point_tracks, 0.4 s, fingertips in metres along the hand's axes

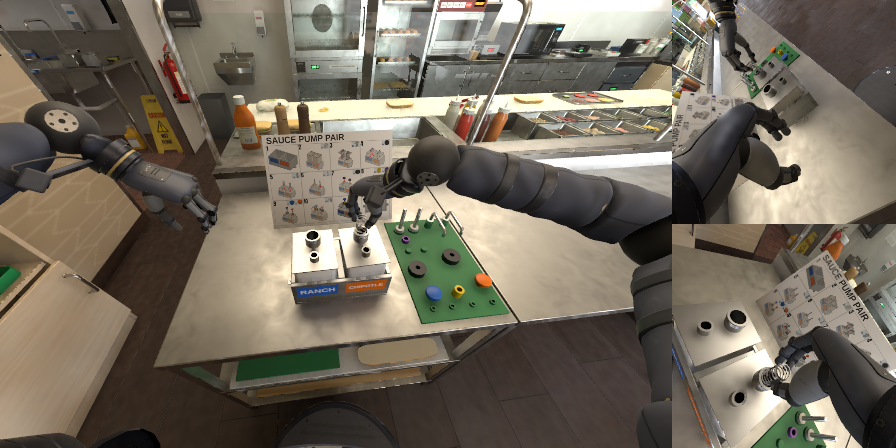R 63 -11 526, 0 68 73, -66 -55 51, 20, tips 15 30 124, 24 65 125, 6 64 126, -10 42 56, -22 42 51. L -300 4 464, 0 72 70, -100 3 -3, 44, tips 15 -17 124, 23 -76 126, 6 -77 125, -10 -40 66, -21 -39 59. Base. Camera 562, 0 -71 -71
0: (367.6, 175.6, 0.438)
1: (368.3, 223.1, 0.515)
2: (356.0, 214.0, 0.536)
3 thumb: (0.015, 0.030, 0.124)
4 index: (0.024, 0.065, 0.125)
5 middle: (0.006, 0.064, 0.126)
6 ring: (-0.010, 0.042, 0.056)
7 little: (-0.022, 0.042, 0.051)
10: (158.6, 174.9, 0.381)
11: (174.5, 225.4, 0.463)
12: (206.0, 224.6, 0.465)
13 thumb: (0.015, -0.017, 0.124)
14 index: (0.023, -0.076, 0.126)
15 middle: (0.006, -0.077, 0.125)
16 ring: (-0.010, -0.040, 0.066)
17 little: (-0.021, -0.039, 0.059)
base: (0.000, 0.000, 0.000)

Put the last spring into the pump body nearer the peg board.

0: (366.6, 184.7, 0.453)
1: (365.0, 227.7, 0.534)
2: (357.6, 222.1, 0.547)
3 thumb: (0.015, 0.039, 0.122)
4 index: (0.023, 0.061, 0.124)
5 middle: (0.006, 0.059, 0.123)
6 ring: (-0.011, 0.042, 0.057)
10: (158.7, 174.9, 0.381)
11: (174.6, 225.4, 0.463)
12: (206.1, 224.6, 0.465)
16 ring: (-0.010, -0.040, 0.065)
